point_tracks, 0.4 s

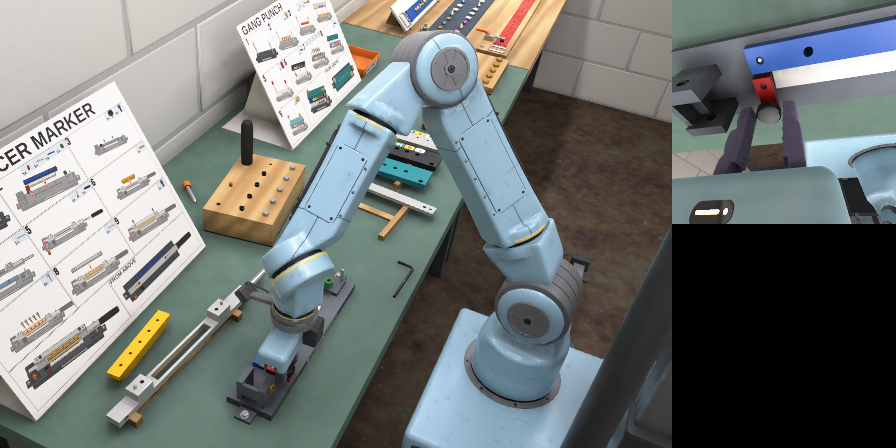R -69 206 1046, -9 78 62, 36 -55 75, 30. Base. Camera 1717, 9 -78 -62
0: (293.9, 301.8, 0.972)
1: (283.1, 368.6, 1.027)
2: (296.5, 345.8, 1.065)
base: (0.000, 0.000, 0.000)

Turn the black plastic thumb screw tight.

0: (286.9, 302.6, 0.970)
1: (288.2, 370.1, 1.027)
2: (279.2, 345.8, 1.062)
